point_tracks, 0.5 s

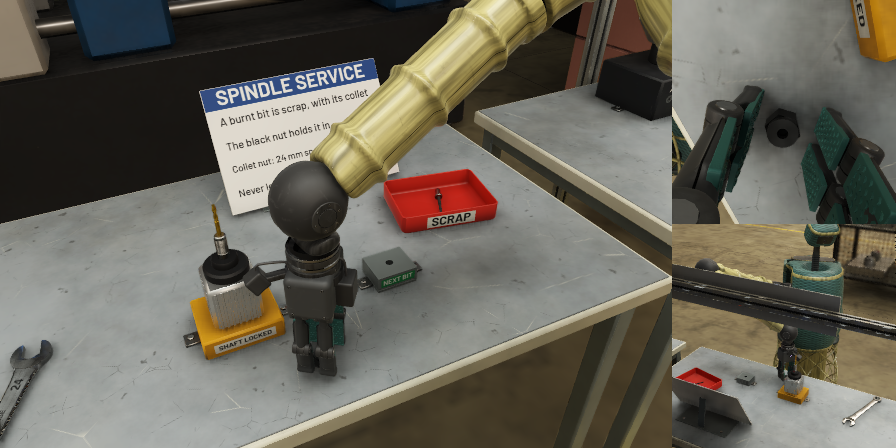R -19 164 703, 5 82 57, 22 -57 79, 42. Base. Camera 568, -5 -81 -58
0: (314.4, 277.4, 0.635)
1: (314.9, 363.8, 0.679)
2: (326.0, 328.8, 0.728)
base: (0.000, 0.000, 0.000)

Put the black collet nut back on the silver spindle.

0: (314.4, 280.6, 0.637)
1: (318.6, 354.6, 0.697)
2: (322.5, 342.2, 0.715)
